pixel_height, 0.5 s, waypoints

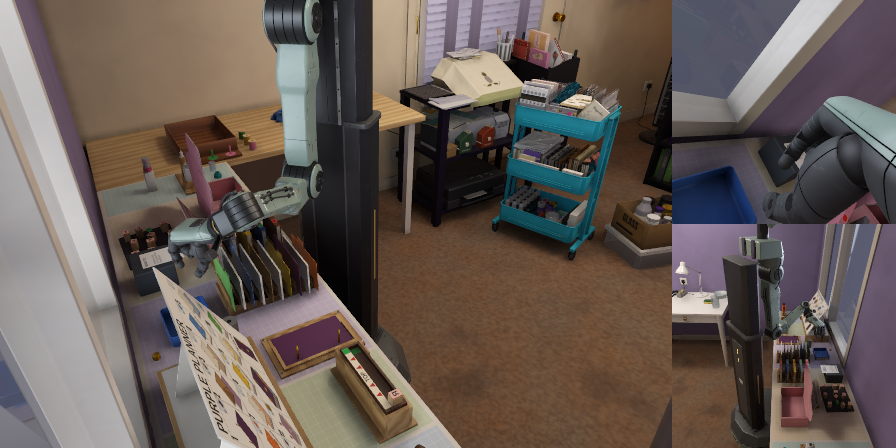R -381 709 979, -22 96 17, -88 -27 39, 18, tips 20 31 148, 20 82 150, 8 52 89, -13 49 79. Base. Camera 888, -2 52 85, 100 4 0

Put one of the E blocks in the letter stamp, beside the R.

R151243157471555534499t500500500i500499500m500500500r500500500 B500500500
